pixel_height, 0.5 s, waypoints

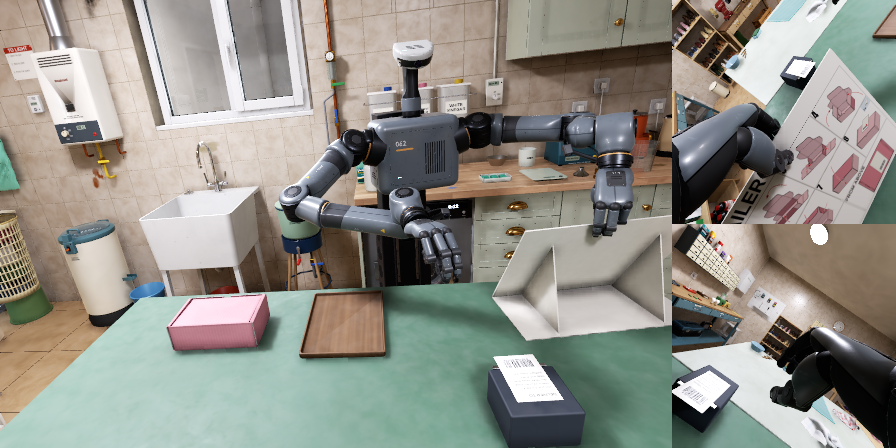R 183 370 656, 12 78 -62, 7 -63 -77, 30, tips 17 24 123, 26 70 125, 6 70 125, -13 40 67. L 565 369 795, 8 98 17, 39 -19 90, 0, tips 19 -42 121, 25 -59 124, 6 -53 123, -14 -42 56. Base. Camera 614, -4 35 94, 99 10 0

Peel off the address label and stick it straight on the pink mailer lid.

R496307184481502493499t500500501i500501500m500500501r500500500 L599228245500500500500t498483492i499514495m500504498r500500500 B500500500
